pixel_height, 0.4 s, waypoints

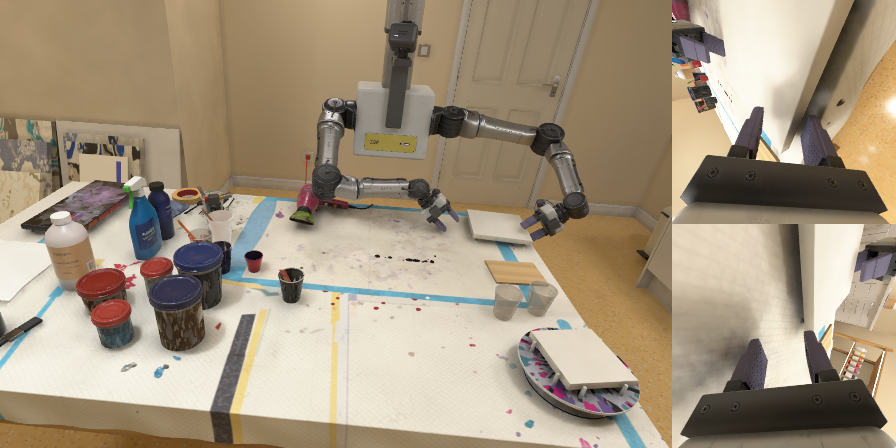R 450 684 1312, 74 63 -22, 63 -77 -9, 47. L 727 684 1278, -78 63 0, 62 77 -9, 48. Base. Camera 725, 3 48 88, 100 -5 0

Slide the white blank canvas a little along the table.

R459223039500501500500 L516229039500500499497
